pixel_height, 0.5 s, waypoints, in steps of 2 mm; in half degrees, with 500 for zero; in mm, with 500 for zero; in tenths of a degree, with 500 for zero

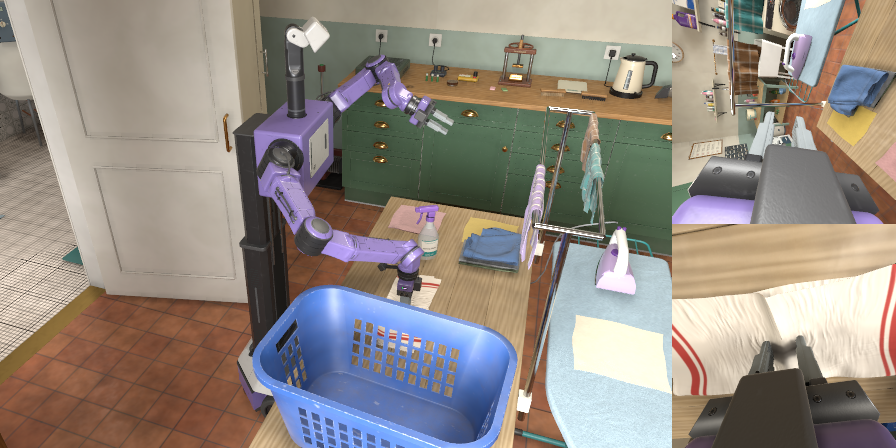R 224 1218 1444, 0 100 0, -29 0 -96, 34. L 378 737 1816, 85 43 -31, -40 91 14, 28. Base. Camera 2032, 0 53 85, 100 1 0

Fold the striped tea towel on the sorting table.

R403304407500500500520 L446125647 B500500500
